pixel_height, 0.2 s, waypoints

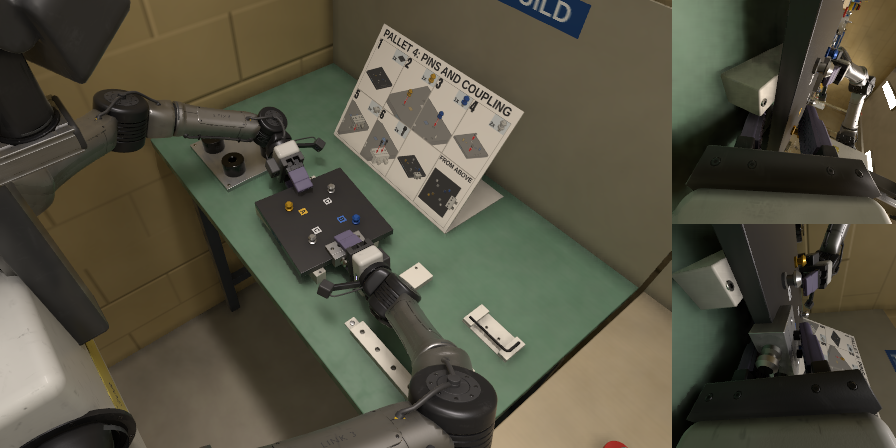R 19 801 614, -50 19 85, -10 -98 16, 38. L -80 807 782, 47 41 -78, 20 -91 -35, 41. Base. Camera 847, 0 77 64, 100 0 0

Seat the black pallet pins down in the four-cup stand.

R346246045497500498463 L302190039500500500500 B500500500
